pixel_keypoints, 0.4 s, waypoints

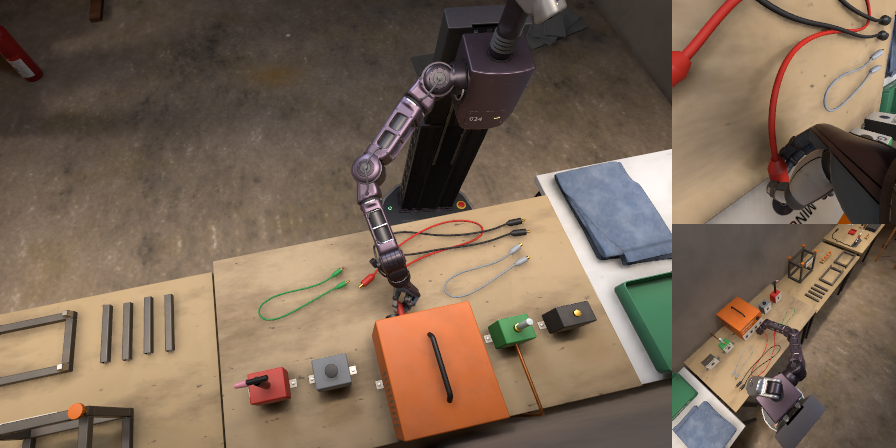R 195 257 1226, -19 93 31, 83 -2 56, 17, tips 13 25 104, 20 54 105, 5 54 106, -9 36 47, -18 35 42. Base. Camera 2123, -3 -44 -90

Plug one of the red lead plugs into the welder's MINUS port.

R572571502560624505565623499t497520493i498490497m500488495r500500500l501499501 B499499500
